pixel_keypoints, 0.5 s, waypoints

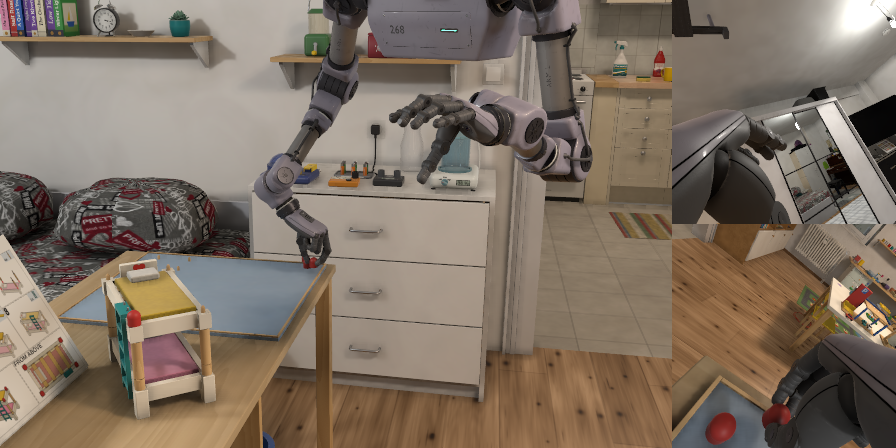R -59 92 1924, 0 96 28, 98 6 -21, 15, tips 15 32 124, 22 63 125, 5 61 125, -12 41 58, -27 39 53. L 113 -112 1088, -71 65 -28, 35 66 66, 96, tips 15 12 123, 26 -105 124, 5 -106 125, -16 -106 122, -40 -102 103. Base. Camera 679, 0 -96 -28

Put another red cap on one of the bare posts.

R450460452447528455454531454t502516495i499491497m500491496r500501498l500501498 L629312500 B500500500
